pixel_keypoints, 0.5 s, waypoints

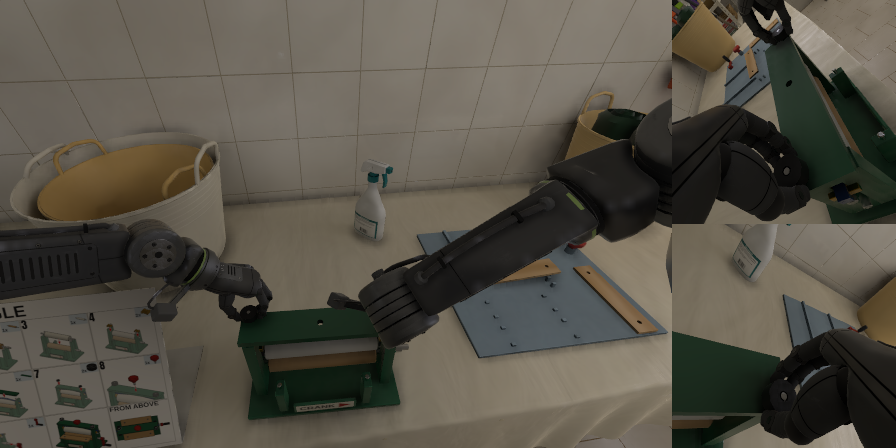R 98 170 514, -1 77 63, 45 -56 70, 22, tips 12 22 104, 21 56 105, 6 57 105, -8 35 48, -18 35 43. L -154 158 529, -2 77 64, -95 17 -24, 22, tips 15 -21 104, 20 -57 106, 4 -55 105, -8 -34 48, -18 -34 43. Base. Camera 661, 0 -77 -63

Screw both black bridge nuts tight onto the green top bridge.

R565576499548646524563644474t503514496i499492498m500493498r499501499l500499500 L398562499408626519418638476t500487497i499510498m500505497r500499499l500499499 B500500500
